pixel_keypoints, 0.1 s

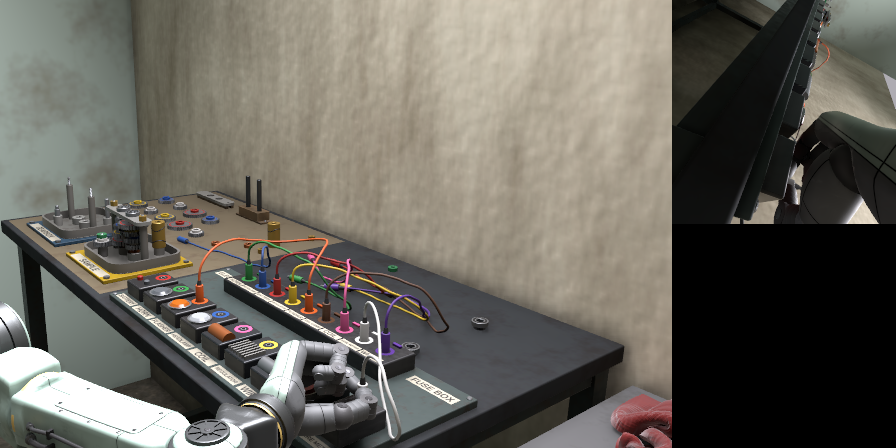R 38 199 852, 89 5 45, -39 -42 82, 0, tips 17 42 128, 24 69 132, 8 54 76, -13 51 68. Base. Camera 476, 2 -96 -27

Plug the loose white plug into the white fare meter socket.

R437753499533751499526735499t501499499i500500500m500500500r500500500 B500500500
